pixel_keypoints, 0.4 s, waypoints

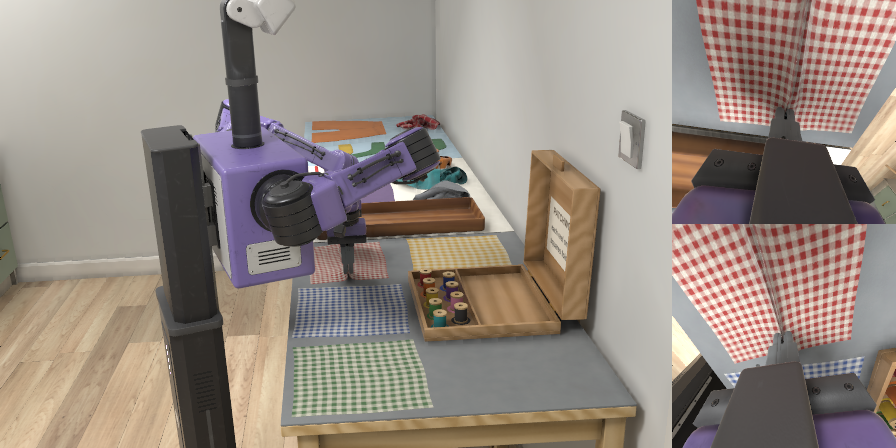R 31 109 1867, 5 94 34, 100 -5 -1, 2. L 25 45 2045, 5 94 34, -100 5 0, 2. Base. Camera 762, -5 -94 -34

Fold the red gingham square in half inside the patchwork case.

R509466490509535490515534490 L507434490506496491511496491 B500500500
